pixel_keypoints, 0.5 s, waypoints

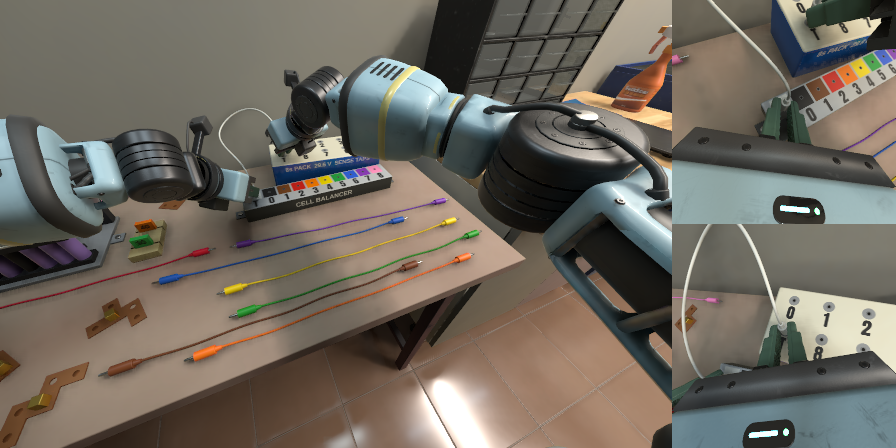R -122 -175 560, -47 12 87, 75 -46 47, 11. L -182 -69 501, 21 0 98, 96 21 -21, 11. Base. Camera 1174, 0 -72 -70

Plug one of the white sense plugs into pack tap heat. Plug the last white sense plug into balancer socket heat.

R464347497444388502451385493 L372430499418450501409448497 B500500500
